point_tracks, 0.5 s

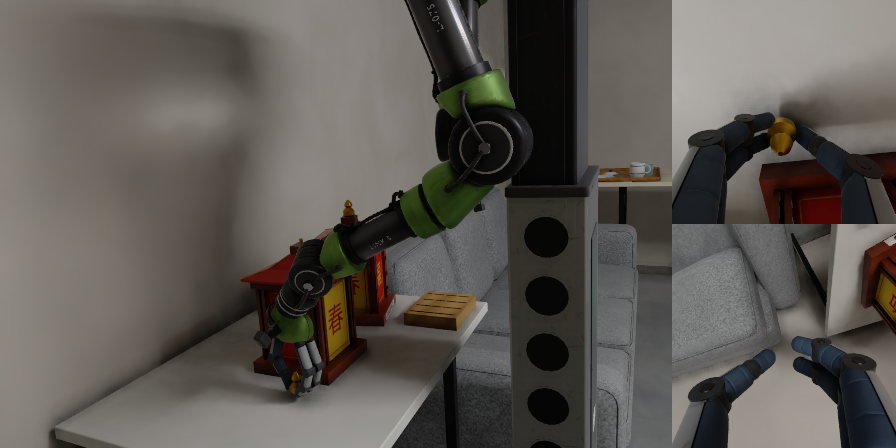R 277 -9 1580, -51 73 46, -63 5 -77, 16, tips 0 -17 145, 12 16 147, -12 16 147. L -71 286 1028, 8 98 20, -76 -7 64, 19, tips 0 18 145, 12 -17 146, -12 -19 146. Base. Camera 1299, -8 -98 -19
0: (462.2, 186.7, 1.525)
1: (438.9, 219.4, 1.594)
2: (432.4, 220.0, 1.566)
3: (0.000, -0.017, 0.145)
4: (0.012, 0.016, 0.147)
5: (-0.012, 0.016, 0.147)
10: (288.6, 319.4, 1.004)
11: (287.5, 379.9, 1.041)
12: (303.1, 385.3, 1.016)
13: (0.000, 0.018, 0.145)
14: (0.012, -0.017, 0.146)
15: (-0.012, -0.019, 0.146)
base: (0.000, 0.000, 0.000)

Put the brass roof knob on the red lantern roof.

0: (462.3, 186.6, 1.524)
1: (439.0, 219.4, 1.594)
2: (432.6, 220.0, 1.566)
10: (256.2, 256.7, 1.017)
11: (250.5, 321.5, 1.037)
12: (258.8, 324.4, 1.020)
13: (0.000, 0.012, 0.143)
14: (0.012, -0.012, 0.144)
15: (-0.012, -0.013, 0.144)
